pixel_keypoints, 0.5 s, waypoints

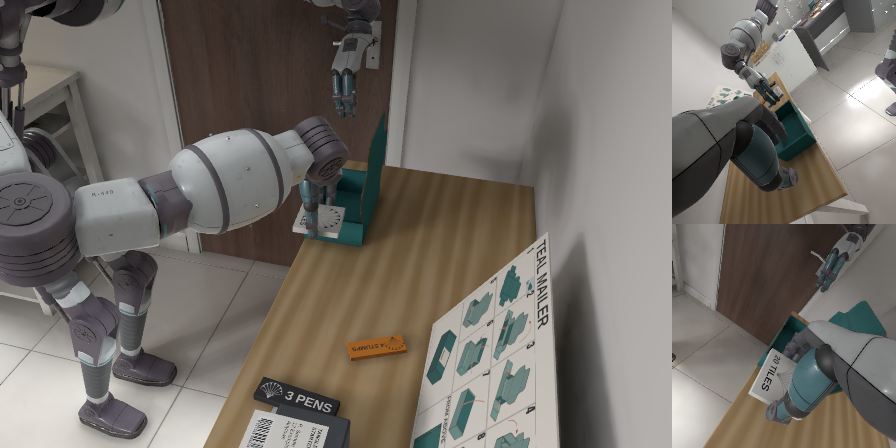R -37 -21 1149, -2 80 60, 17 -59 79, 89, tips 21 3 153, 30 112 154, 6 113 155. L 33 -302 1394, 10 85 51, 26 -52 82, 56, tips 21 -20 153, 30 -96 155, 6 -97 155. Base. Camera 1593, 2 -80 -60

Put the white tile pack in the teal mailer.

R507363613501448615509417598t501514501i500489501m500498500 L512246493525311492507326494t500501501i500500500m500500500
